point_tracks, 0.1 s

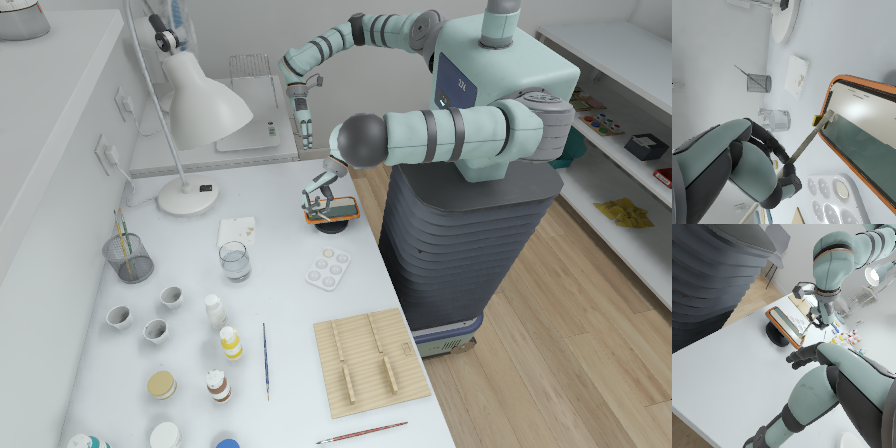R -94 -269 1104, -4 68 73, 22 72 -66, 81, tips 13 -16 101, 18 94 102, 3 95 103. L -45 -20 914, 9 97 21, 98 -13 16, 0, tips 16 -30 90, 16 -44 91, 5 -38 54. Base. Camera 756, 4 -68 -73
0: (303.3, 98.8, 1.016)
1: (301.9, 126.4, 1.137)
2: (307.2, 144.8, 1.071)
3: (0.013, -0.016, 0.101)
4: (0.018, 0.094, 0.102)
5: (0.003, 0.095, 0.103)
10: (312.0, 167.5, 0.889)
11: (321.0, 214.5, 0.916)
12: (313.2, 215.5, 0.913)
13: (0.016, -0.030, 0.090)
14: (0.016, -0.044, 0.091)
15: (0.005, -0.038, 0.054)
base: (0.000, 0.000, 0.000)

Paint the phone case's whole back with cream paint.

0: (303.6, 98.7, 1.016)
1: (302.1, 126.3, 1.137)
2: (307.3, 144.6, 1.071)
4: (0.018, 0.095, 0.102)
10: (331.4, 165.1, 0.898)
11: (339.7, 211.8, 0.924)
12: (332.0, 212.7, 0.921)
13: (0.017, -0.034, 0.088)
14: (0.017, -0.041, 0.089)
